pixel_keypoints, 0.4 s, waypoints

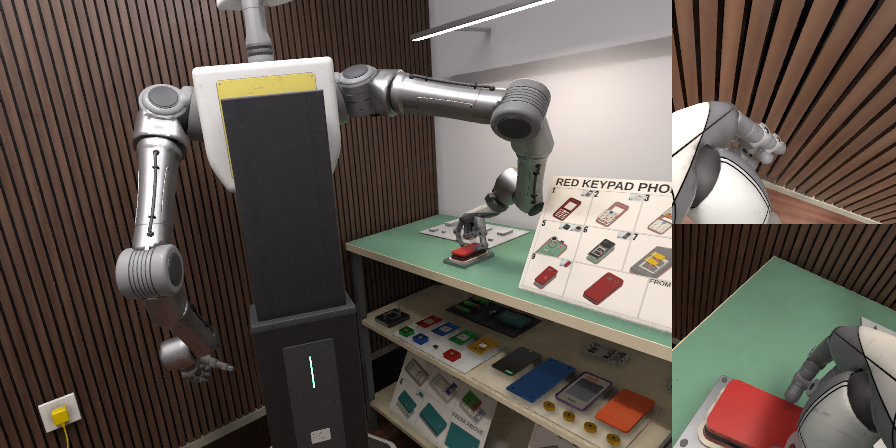R 409 72 1278, -10 99 13, -52 -16 84, 26, tips 15 21 123, 17 79 124, 7 48 68, -11 46 61. L -356 439 1263, 64 45 63, 77 -31 -56, 104, tips 9 10 133, 25 -112 135, 6 -113 135, -11 -113 131. Base. Camera 1319, -11 -96 -25

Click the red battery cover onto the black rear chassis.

R636477501635536506627533496t501509498i501491498m500500500r500499501 L348700500395710500370718500m500500500 B500500500
